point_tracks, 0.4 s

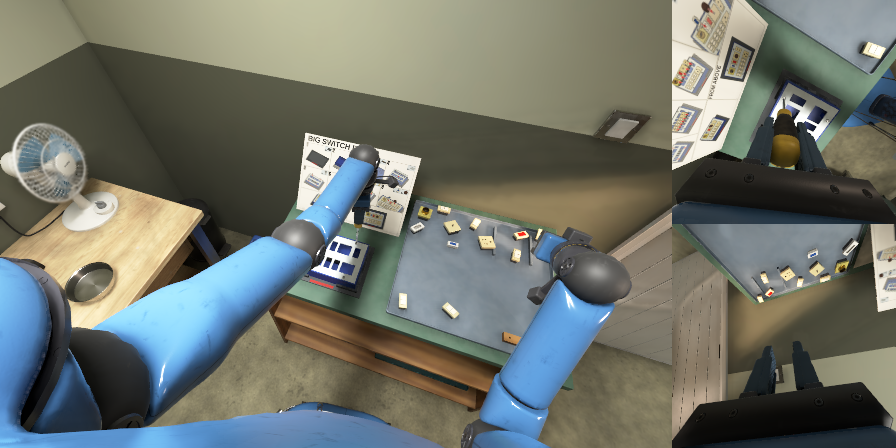R 459 38 638, 38 -18 91, -87 -39 29, 26. L 71 -27 929, 0 60 80, -5 80 -60, 30. Base. Camera 945, 0 -60 -80
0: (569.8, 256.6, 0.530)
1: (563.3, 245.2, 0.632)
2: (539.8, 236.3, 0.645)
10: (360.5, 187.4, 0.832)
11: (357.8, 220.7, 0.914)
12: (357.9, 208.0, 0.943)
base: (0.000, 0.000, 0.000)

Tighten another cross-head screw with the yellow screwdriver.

0: (569.8, 256.7, 0.529)
1: (563.3, 245.3, 0.632)
2: (539.8, 236.3, 0.645)
10: (360.3, 188.4, 0.836)
11: (356.1, 217.3, 0.927)
12: (359.2, 212.9, 0.938)
